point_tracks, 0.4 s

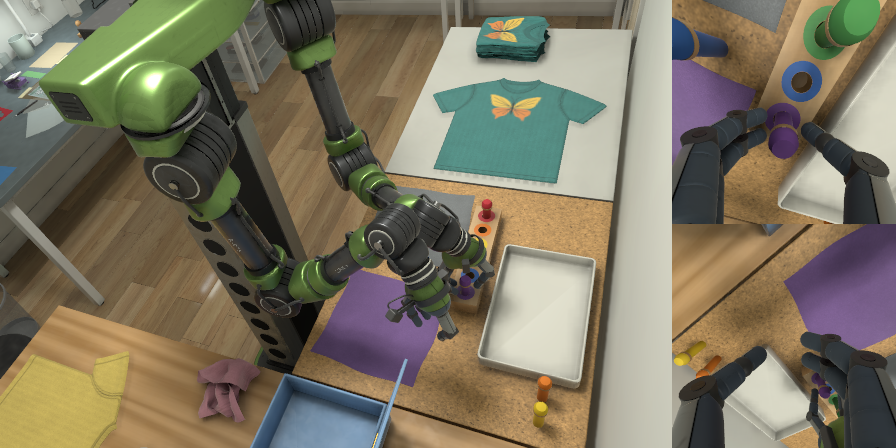R 181 192 1025, 20 64 74, -61 -51 61, 34, tips 0 -26 145, 12 25 147, -12 25 147. L 290 135 1208, 21 65 73, 98 -11 -18, 34, tips 0 26 145, 12 -25 147, -12 -25 147. Camera 1096, -20 -65 -73
0: (425.9, 289.4, 0.936)
1: (441.0, 333.5, 1.008)
2: (420.7, 315.7, 1.041)
3: (0.000, -0.026, 0.145)
4: (0.012, 0.025, 0.147)
5: (-0.012, 0.025, 0.147)
10: (462.7, 250.7, 1.120)
11: (476.9, 282.3, 1.204)
12: (452.3, 284.6, 1.213)
13: (0.000, 0.026, 0.145)
14: (0.012, -0.025, 0.147)
15: (-0.012, -0.025, 0.147)

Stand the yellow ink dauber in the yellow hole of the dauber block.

0: (459.6, 310.3, 0.915)
1: (472.9, 353.6, 0.987)
2: (450.4, 335.2, 1.020)
10: (462.3, 225.3, 1.084)
11: (477.1, 259.6, 1.167)
12: (451.5, 262.3, 1.176)
13: (0.000, 0.027, 0.145)
14: (0.012, -0.026, 0.147)
